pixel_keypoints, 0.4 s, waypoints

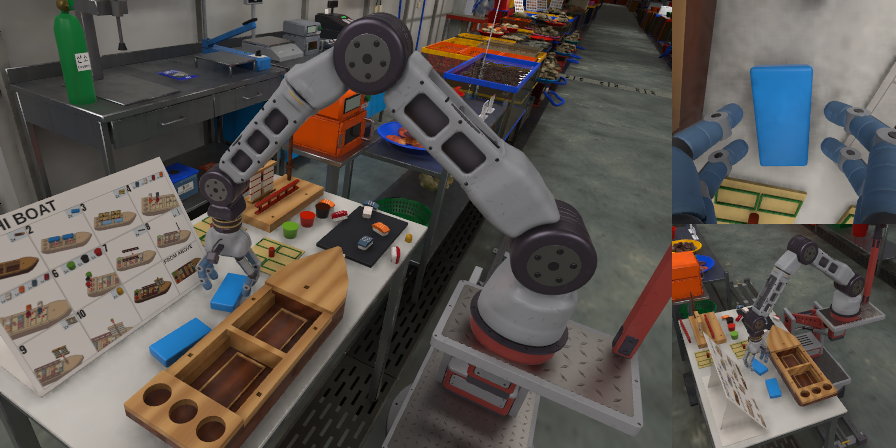R -239 131 989, -9 85 52, -98 -16 8, 69, tips 18 -43 147, 18 43 147, -18 43 147, -18 -43 147. Base. Camera 1507, 10 -85 -52

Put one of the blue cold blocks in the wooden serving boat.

R392529509409597510380590508t500510500i500490500m500490500r500510500 B500500500
